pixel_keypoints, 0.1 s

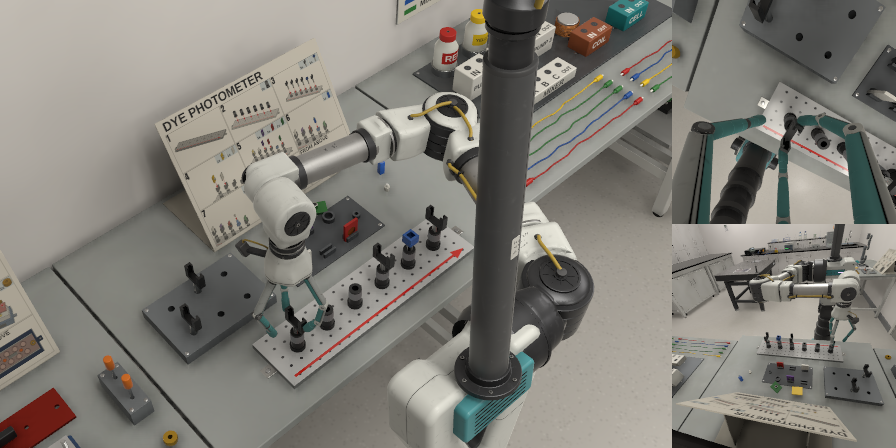R -84 177 1581, -2 68 73, 75 -47 46, 55, tips 0 -38 199, 28 14 200, -28 15 200. Base. Camera 1406, 0 -67 -75

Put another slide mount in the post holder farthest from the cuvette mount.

R452580500439658501468629500t500500500i500500501m500499500 B500500500
